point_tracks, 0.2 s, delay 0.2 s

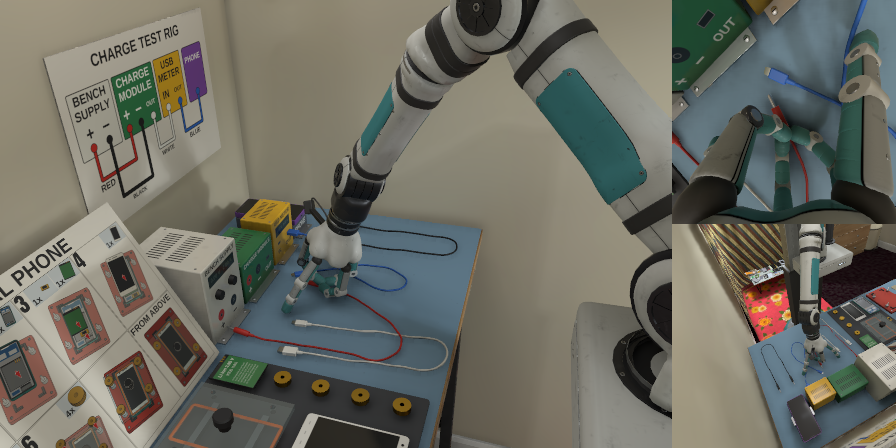R -32 118 1091, -28 77 57, 90 42 -12, 2, tips 0 1 129, 100 -32 140, 9 10 132, -10 9 131, -89 -29 145. Base. Camera 647, -4 -87 -50
0: (336.1, 237.2, 1.022)
1: (313.1, 282.0, 1.092)
2: (323.5, 287.0, 1.089)
3: (0.000, 0.001, 0.129)
4: (0.100, -0.032, 0.140)
5: (0.009, 0.010, 0.132)
6: (-0.010, 0.009, 0.131)
7: (-0.089, -0.029, 0.145)
base: (0.000, 0.000, 0.000)

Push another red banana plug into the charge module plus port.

0: (336.0, 228.5, 1.014)
1: (313.0, 274.6, 1.083)
2: (322.5, 279.1, 1.081)
3: (0.000, 0.005, 0.126)
4: (0.100, -0.032, 0.141)
5: (0.003, 0.005, 0.126)
6: (-0.003, 0.005, 0.127)
7: (-0.089, -0.029, 0.146)
